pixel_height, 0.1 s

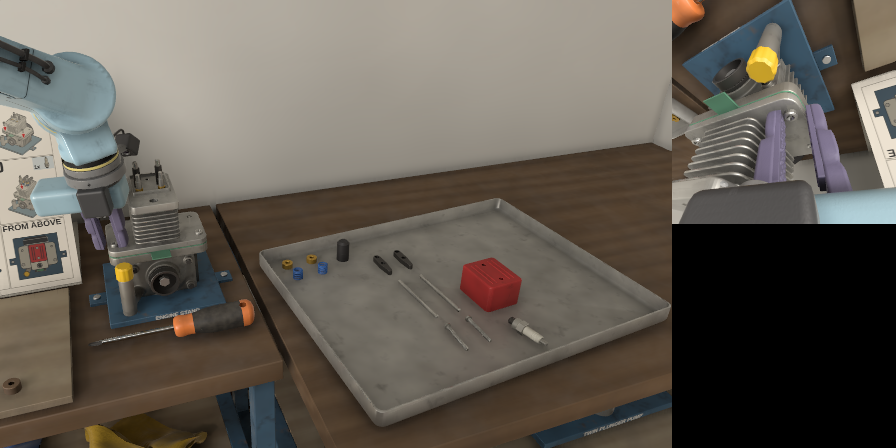R -269 403 690, 9 99 12, -99 10 -11, 17. Base. Camera 507, 1 48 88, 100 -3 0

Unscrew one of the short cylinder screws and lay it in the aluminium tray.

R115236103500503500483 B500500500
